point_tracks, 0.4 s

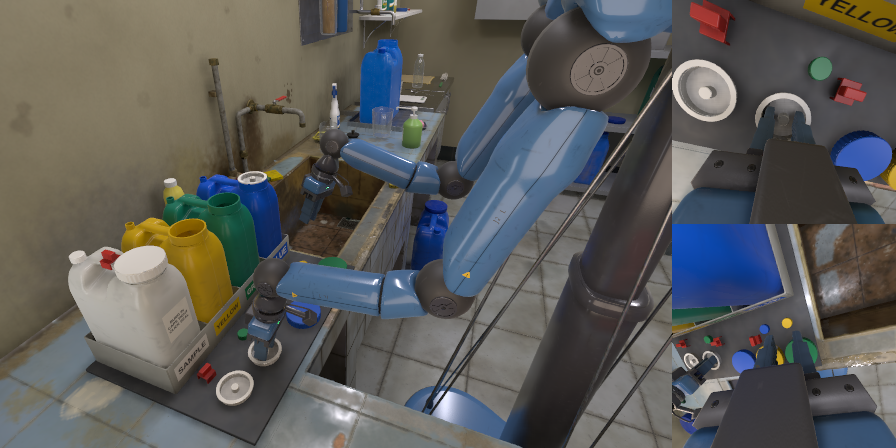R -79 -22 1061, -33 83 45, 47 -26 84, 25. L -163 282 847, -18 80 57, 28 -51 81, 27. Base. Camera 1039, -1 -85 -53
0: (320.7, 178.2, 1.007)
1: (303.1, 217.4, 1.042)
2: (311.5, 213.5, 1.080)
10: (267.7, 311.9, 0.779)
11: (268.0, 339.1, 0.867)
12: (258.9, 355.4, 0.828)
base: (0.000, 0.000, 0.000)

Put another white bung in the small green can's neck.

0: (320.7, 178.2, 1.007)
1: (303.1, 217.4, 1.042)
2: (311.6, 213.5, 1.080)
10: (267.7, 312.1, 0.780)
11: (265.5, 343.7, 0.857)
12: (261.6, 350.7, 0.840)
